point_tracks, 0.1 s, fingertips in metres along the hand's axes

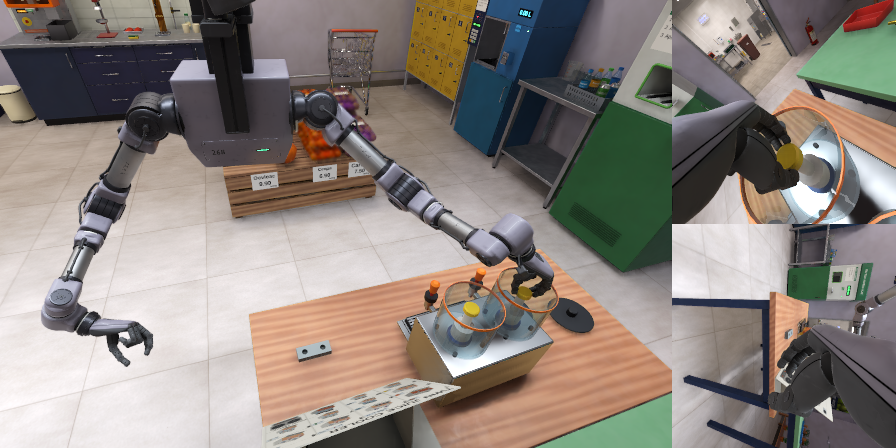R -559 369 943, 47 88 -4, 77 -39 51, 36, tips 15 21 125, 23 72 125, 5 72 126, -11 40 66, -27 38 59. L 515 182 915, -3 77 64, -100 -3 -2, 36, tips 14 -20 125, 23 -72 125, 5 -71 125, -12 -43 56, -28 -41 50. Base. Camera 1038, 3 -77 -64
0: (116.3, 316.6, 0.947)
1: (124.5, 360.8, 0.928)
2: (146.0, 349.0, 0.957)
3 thumb: (0.015, 0.021, 0.125)
4 index: (0.023, 0.072, 0.125)
5 middle: (0.005, 0.072, 0.126)
6 ring: (-0.011, 0.040, 0.066)
7 little: (-0.027, 0.038, 0.059)
10: (543.5, 259.2, 0.838)
11: (514.3, 289.7, 0.915)
12: (534.7, 290.2, 0.915)
13 thumb: (0.014, -0.020, 0.125)
14 index: (0.023, -0.072, 0.125)
15 middle: (0.005, -0.071, 0.125)
16 ring: (-0.012, -0.043, 0.056)
17 little: (-0.028, -0.041, 0.050)
base: (0.000, 0.000, 0.000)

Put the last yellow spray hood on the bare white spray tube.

0: (116.2, 316.5, 0.947)
1: (124.4, 360.7, 0.928)
2: (145.8, 349.0, 0.957)
4 index: (0.023, 0.073, 0.126)
10: (543.2, 259.5, 0.839)
11: (513.8, 289.9, 0.915)
12: (534.6, 290.4, 0.916)
13 thumb: (0.014, -0.020, 0.124)
17 little: (-0.028, -0.040, 0.051)
